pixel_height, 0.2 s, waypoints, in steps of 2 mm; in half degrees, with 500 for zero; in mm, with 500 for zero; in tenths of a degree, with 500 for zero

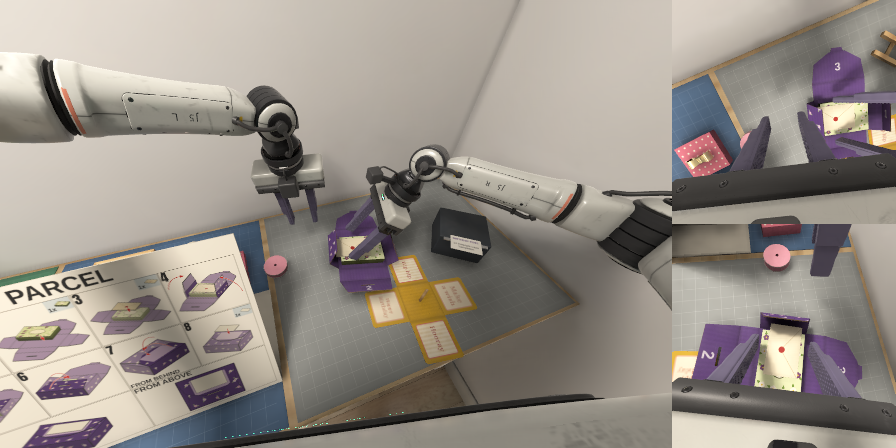R 44 457 353, -50 87 -3, -5 1 100, 80. L -80 393 375, 6 99 14, 99 -7 8, 45. Base. Camera 1365, 0 75 67, 100 0 0

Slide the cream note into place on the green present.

R352240452 L302216486500500500500 B500500500
